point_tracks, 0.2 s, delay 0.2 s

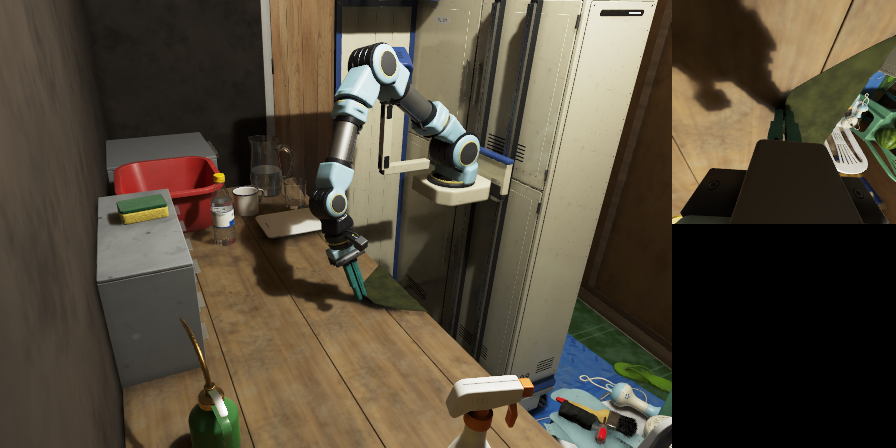R 60 170 1173, 32 89 32, 82 -43 37, 3. Camera 676, 1 -90 -43
0: (344.0, 249.5, 1.135)
1: (355.6, 294.6, 1.169)
2: (363.0, 290.2, 1.177)

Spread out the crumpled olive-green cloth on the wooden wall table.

0: (335.1, 251.4, 1.126)
1: (346.3, 296.9, 1.160)
2: (354.9, 292.1, 1.169)
